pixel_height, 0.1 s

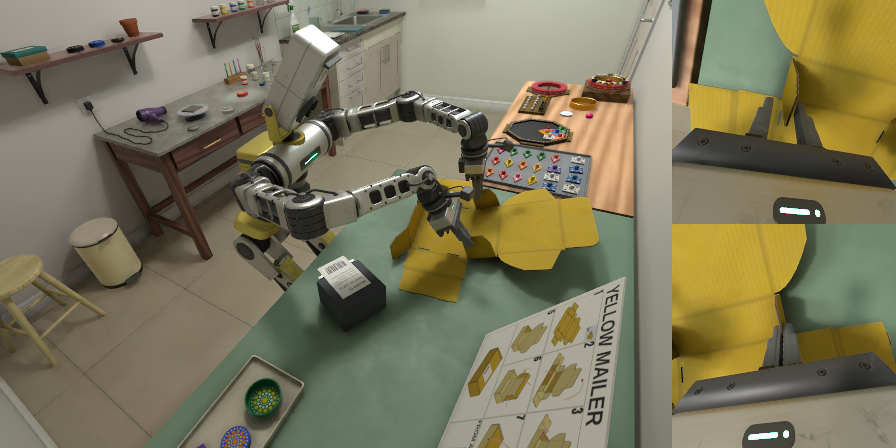R 277 610 662, 58 78 -24, -38 0 -92, 2. L 367 607 867, 20 98 -8, -38 0 -93, 30. Base. Camera 672, -6 62 78, 100 10 0

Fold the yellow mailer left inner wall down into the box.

R465241057497500492498 L476191065500500502500 B500500500
